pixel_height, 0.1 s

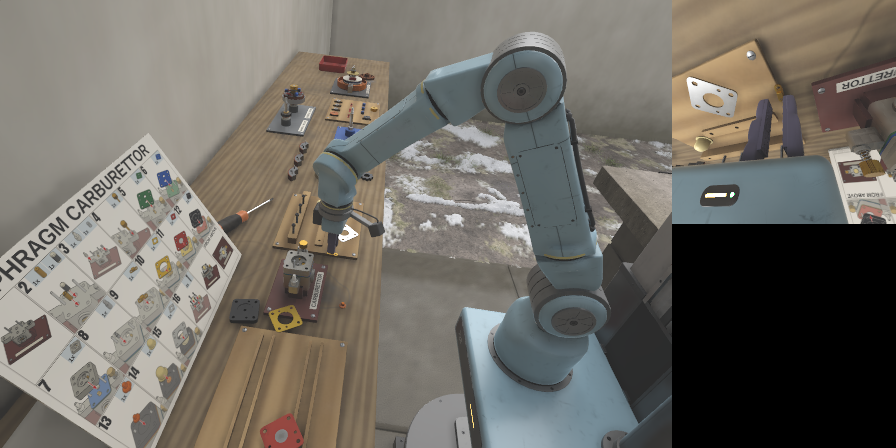R 37 544 641, 0 100 0, -26 0 -97, 14. Camera 579, 5 60 80, 100 -8 0

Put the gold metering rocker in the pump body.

R331248025500500500500
